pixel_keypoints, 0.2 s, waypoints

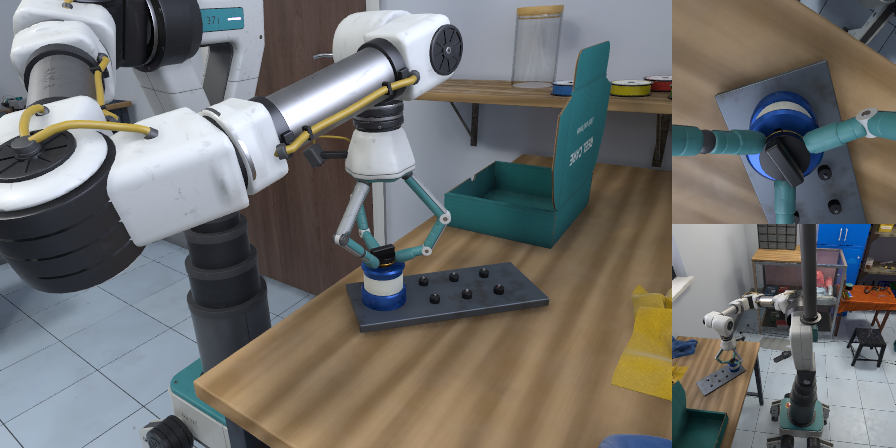R 65 69 659, 7 91 40, 62 -36 70, 28, tips 0 -20 166, 18 11 166, -17 11 166. Camera 379, -6 -92 -39

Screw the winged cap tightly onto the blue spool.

R543452501535589497557562504t500496500i503502500m497502500
